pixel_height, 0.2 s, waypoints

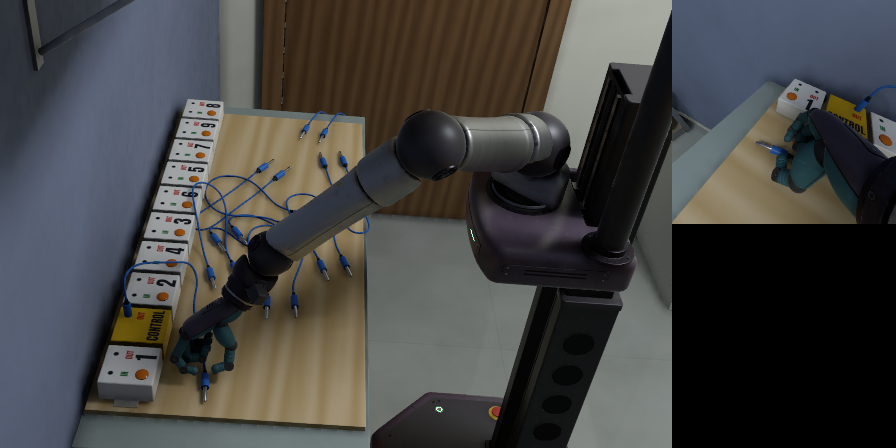R -141 1081 955, 5 91 -41, -99 0 -13, 11, tips 17 28 106, 17 65 108, 7 44 74, -10 40 66, -21 39 60. Base. Camera 1111, 5 61 79, 100 -7 0

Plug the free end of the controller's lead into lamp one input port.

R204383011497502500500t500499500i500501500m500500499r500500500l500500500 B500500500
